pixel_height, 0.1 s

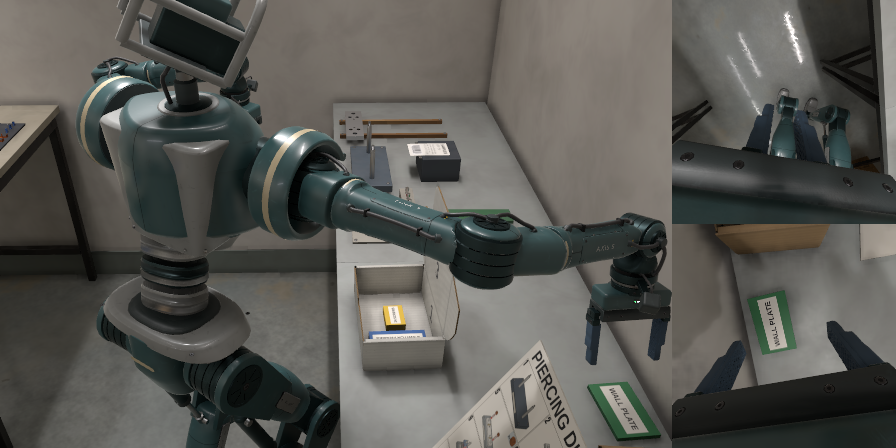R 474 752 759, 2 97 -25, -100 0 -10, 97. L -232 683 1382, 0 100 1, 83 0 -56, 25. Base. Camera 889, 0 55 84, 100 0 0

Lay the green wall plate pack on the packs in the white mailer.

R623374089500500499500 L240148207500500500500 B500500500
